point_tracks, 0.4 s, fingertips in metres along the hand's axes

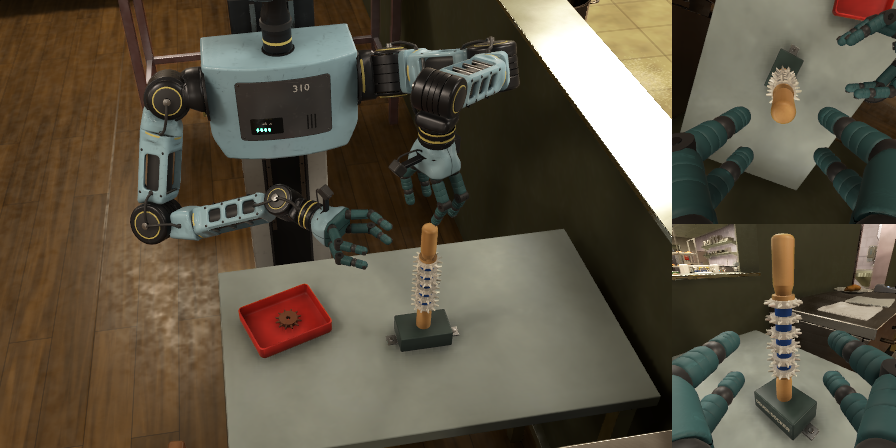R 72 40 1492, 81 38 -46, -59 54 -60, 66, tips 19 -41 131, 19 41 131, -19 41 131, -19 -42 131. L 164 -35 1333, 3 75 66, -58 -53 62, 50, tips 19 33 131, 19 -33 131, -19 -34 131, -19 33 131. Base. Camera 1200, -3 -75 -66
0: (322.7, 220.2, 1.546)
1: (384.8, 231.4, 1.517)
2: (359.6, 256.3, 1.466)
3 thumb: (0.019, -0.041, 0.131)
4 index: (0.019, 0.041, 0.131)
5 middle: (-0.019, 0.041, 0.131)
6 ring: (-0.019, -0.042, 0.131)
10: (434.6, 145.9, 1.254)
11: (417.3, 192.6, 1.355)
12: (444.0, 213.5, 1.312)
13 thumb: (0.019, 0.033, 0.131)
14 index: (0.019, -0.033, 0.131)
15 middle: (-0.019, -0.034, 0.131)
16 ring: (-0.019, 0.033, 0.131)
base: (0.000, 0.000, 0.000)

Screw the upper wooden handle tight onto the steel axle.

0: (322.7, 220.4, 1.546)
1: (384.9, 231.6, 1.517)
2: (359.6, 256.6, 1.466)
3 thumb: (0.019, -0.042, 0.131)
4 index: (0.019, 0.041, 0.132)
10: (435.1, 141.8, 1.249)
11: (417.8, 189.0, 1.350)
12: (444.6, 209.8, 1.306)
